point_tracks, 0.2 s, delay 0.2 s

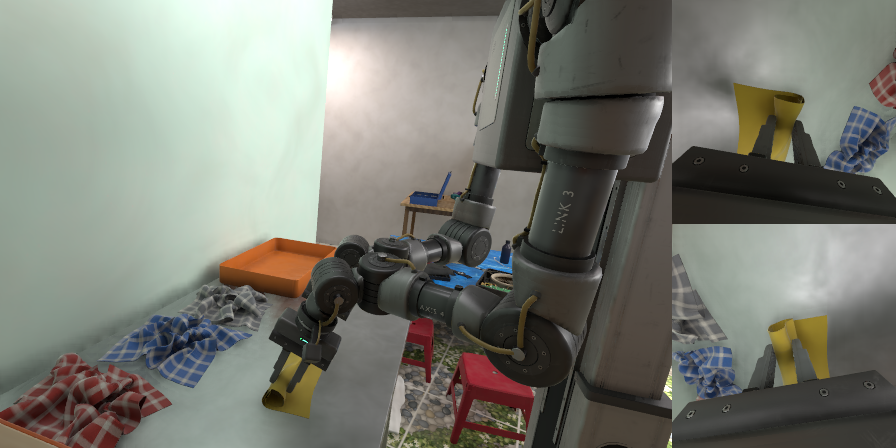R -55 243 826, -44 86 27, 88 47 -9, 24. L -93 279 647, -43 86 27, -88 -47 8, 24. Base. Camera 452, 8 -97 -21
0: (333.8, 286.6, 0.794)
1: (302.6, 324.3, 0.828)
2: (319.3, 333.9, 0.824)
10: (310.7, 326.2, 0.615)
11: (272.5, 372.4, 0.649)
12: (293.5, 384.6, 0.645)
base: (0.000, 0.000, 0.000)

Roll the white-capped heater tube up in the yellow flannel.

0: (344.0, 293.8, 0.793)
1: (304.6, 323.6, 0.827)
2: (318.2, 335.3, 0.826)
10: (324.2, 335.3, 0.613)
11: (275.0, 371.5, 0.647)
12: (292.3, 386.3, 0.646)
